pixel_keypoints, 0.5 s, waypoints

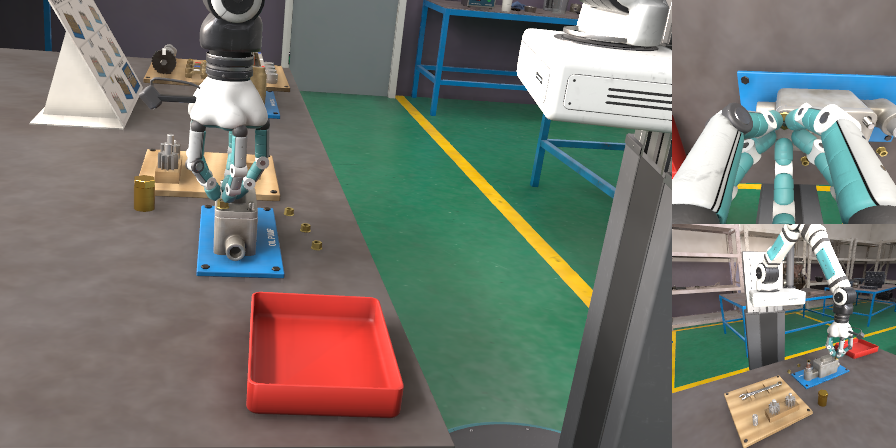R -149 -49 1062, -9 93 35, 70 -19 69, 16, tips 0 -16 146, 15 -5 146, 9 13 147, -9 13 146, -15 -5 147. Camera 441, 9 -93 -35

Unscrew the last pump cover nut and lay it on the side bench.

R392324504379457506397452502t500503500i497501500m497497500r502497500l504502500
